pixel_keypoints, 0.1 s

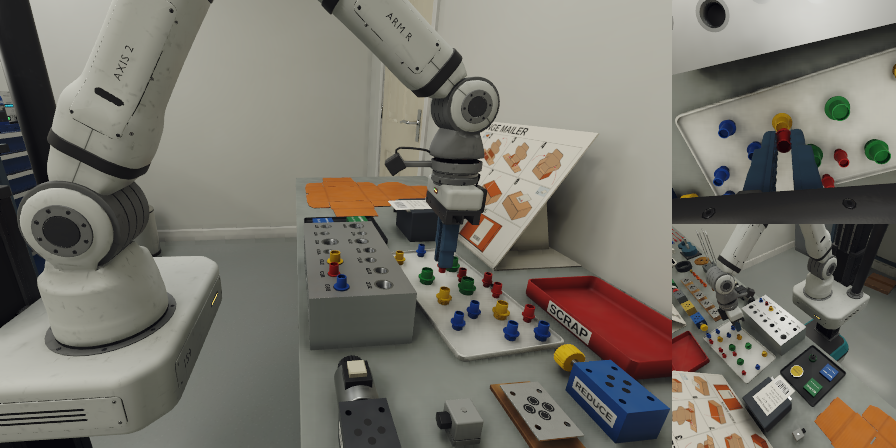R 169 52 532, -1 94 34, 1 -34 94, 12. Base. Camera 1114, 1 -94 -34

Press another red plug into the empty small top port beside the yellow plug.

R588411496581528507578521487
